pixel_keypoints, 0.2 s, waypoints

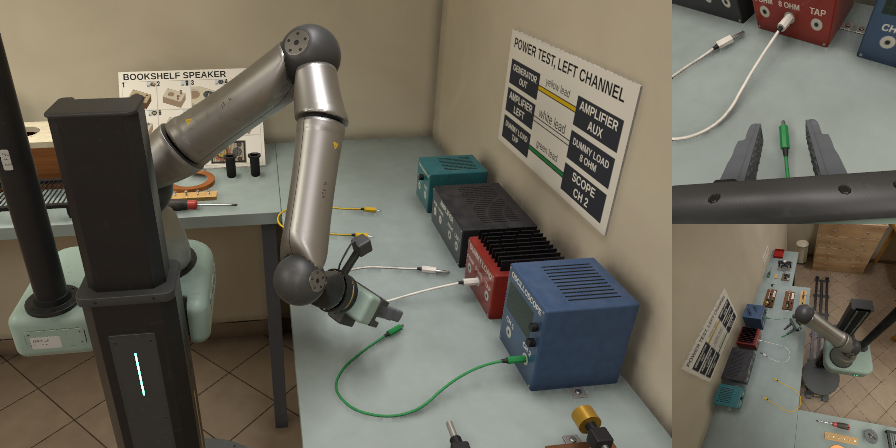R 87 148 1026, 63 29 72, 63 36 -69, 40. Camera 681, 0 -88 -47

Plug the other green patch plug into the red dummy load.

R505613501535622503558645504
